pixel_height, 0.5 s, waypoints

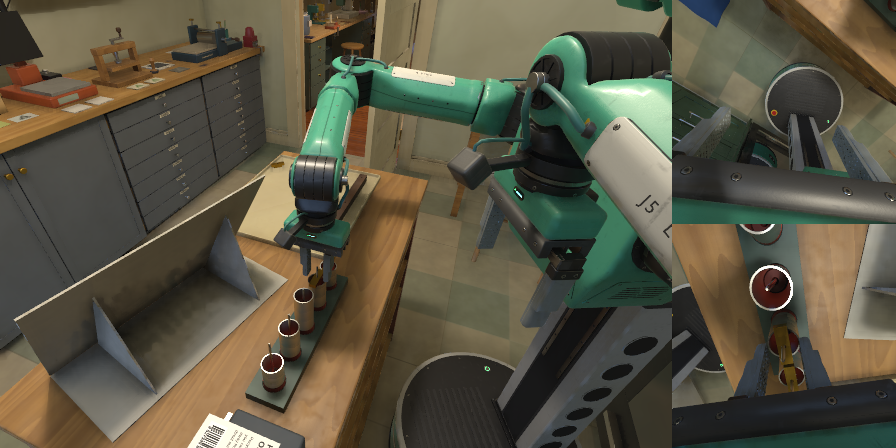R -21 502 511, 0 100 0, -94 0 35, 32. L 203 284 293, 0 100 0, -7 0 100, 110. Base. Camera 614, 2 60 80, 100 -3 0

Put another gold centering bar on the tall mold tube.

R330232156500493500500 L507272330500500500500 B500500500
